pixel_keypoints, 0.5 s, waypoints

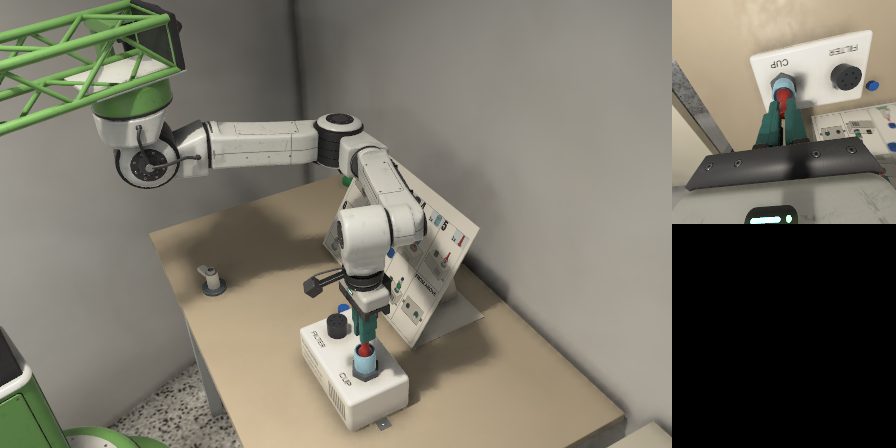R 51 191 1101, 5 81 59, -45 -51 73, 11. Base. Camera 1758, -5 -80 -59

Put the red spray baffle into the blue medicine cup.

R526592508531671511525660504 B500500500
